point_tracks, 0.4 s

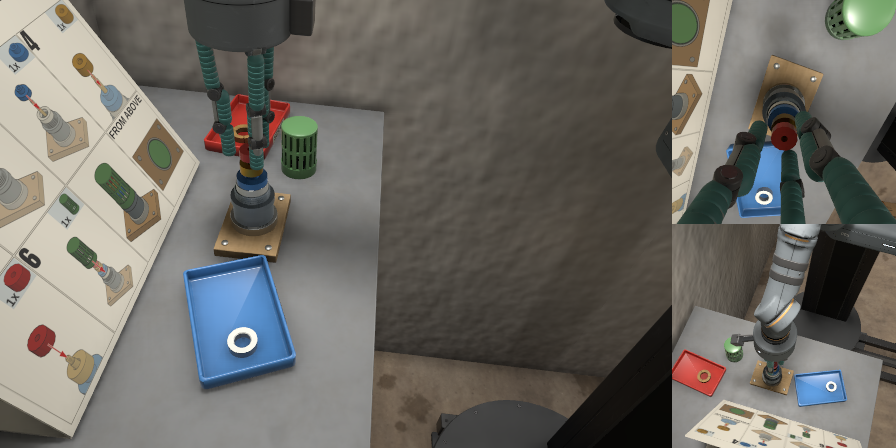R -102 -92 583, -7 71 70, 55 -56 62, 33. Base. Camera 485, 7 -71 -70
0: (241.4, 46.8, 0.499)
1: (233.1, 155.5, 0.567)
2: (262.6, 134.6, 0.600)
base: (0.000, 0.000, 0.000)

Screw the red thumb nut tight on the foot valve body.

0: (241.4, 47.0, 0.499)
1: (239.0, 151.6, 0.573)
2: (257.3, 138.6, 0.594)
